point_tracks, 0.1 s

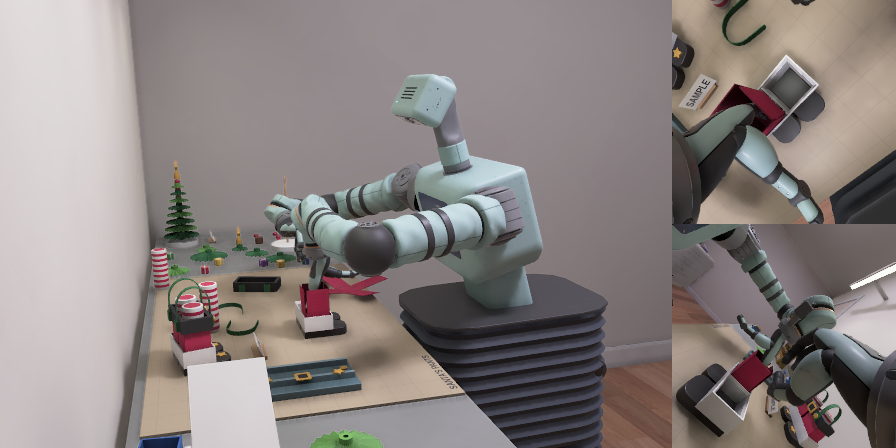R -73 81 1559, 16 89 -43, 23 -46 -86, 6, tips 15 26 91, 15 53 92, 5 37 62. L 13 164 1491, 73 62 30, 65 -76 1, 81, tips 12 31 89, 18 -110 90, 3 -114 90. Base. Camera 539, -3 -98 -20
0: (296.3, 212.2, 1.611)
1: (302.1, 260.7, 1.570)
2: (304.3, 255.9, 1.548)
3: (0.015, 0.026, 0.091)
4: (0.015, 0.053, 0.092)
5: (0.005, 0.037, 0.062)
10: (300.2, 265.1, 1.455)
11: (355.5, 280.4, 1.491)
12: (325.9, 315.5, 1.490)
13: (0.012, 0.031, 0.089)
14: (0.018, -0.110, 0.090)
15: (0.003, -0.114, 0.090)
base: (0.000, 0.000, 0.000)

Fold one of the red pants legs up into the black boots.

0: (296.3, 212.3, 1.611)
1: (302.1, 260.8, 1.570)
2: (304.2, 256.1, 1.548)
10: (300.1, 267.3, 1.455)
11: (355.6, 282.1, 1.492)
12: (326.3, 317.4, 1.491)
13: (0.013, 0.031, 0.089)
15: (0.004, -0.114, 0.090)
